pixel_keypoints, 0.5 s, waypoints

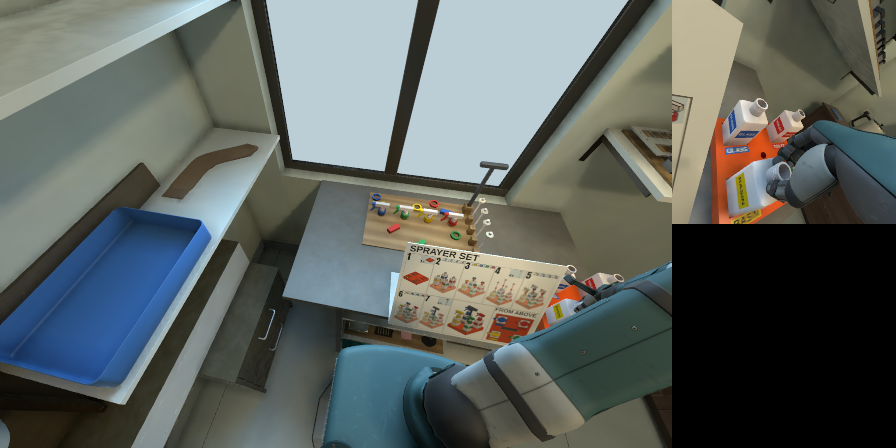R 705 236 713, 4 63 78, 90 -36 25, 18, tips 15 30 124, 24 62 126, 6 63 126. Base. Camera 855, 0 -61 -79

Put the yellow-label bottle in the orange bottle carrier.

R778595502738627500750616503t500496500i500506500m500506500
